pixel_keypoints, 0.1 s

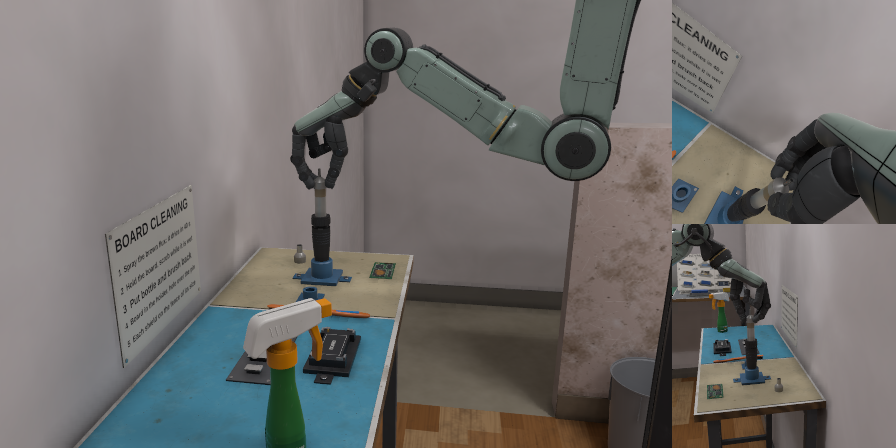R -30 -84 1136, 1 94 34, -95 -10 30, 14, tips 19 38 149, 31 71 150, 7 70 149, -13 52 68. Camera 457, -2 -95 -30

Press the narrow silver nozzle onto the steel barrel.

R481341502489438504478437500t503530489i497485495m500486494r500500501
